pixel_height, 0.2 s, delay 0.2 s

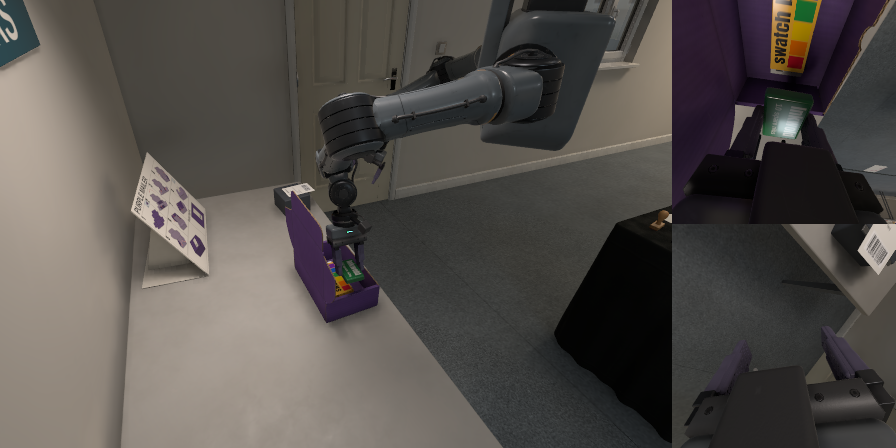R 117 618 1310, -32 94 12, -88 -34 32, 94. L 46 624 740, 11 95 -29, 93 0 37, 51. Base. Camera 760, 1 55 84, 100 -2 0

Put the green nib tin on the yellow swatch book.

R362173142 L335255122500494500490 B500500500
